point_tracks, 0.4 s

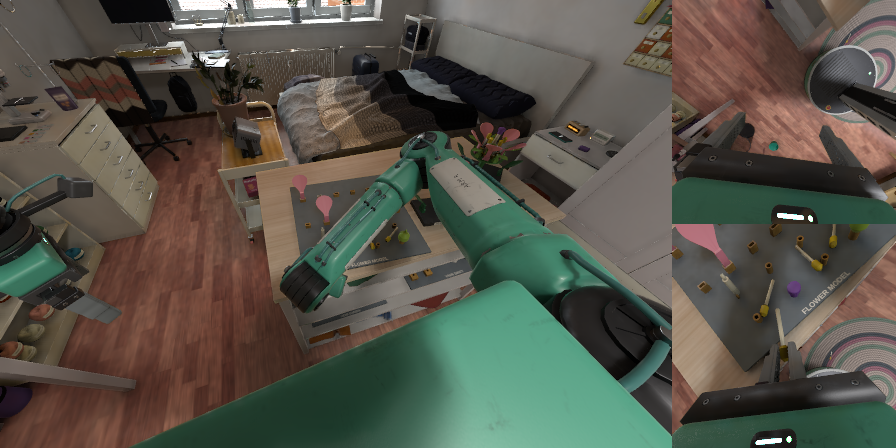R -16 138 613, 19 11 97, 94 28 -22, 12. L -384 106 352, -1 65 76, 82 44 -37, 110. Base. Camera 1444, 1 -65 -76
0: (317.5, 279.2, 0.497)
1: (323.8, 271.5, 0.617)
2: (334.8, 275.4, 0.610)
10: (6.1, 246.8, 0.261)
11: (108.7, 315.1, 0.328)
12: (74.0, 269.0, 0.375)
base: (0.000, 0.000, 0.000)

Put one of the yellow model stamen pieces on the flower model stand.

0: (340.0, 233.3, 0.465)
1: (345.5, 245.0, 0.579)
2: (352.2, 248.6, 0.572)
10: (6.0, 246.8, 0.260)
11: (108.7, 315.2, 0.328)
12: (74.0, 269.0, 0.375)
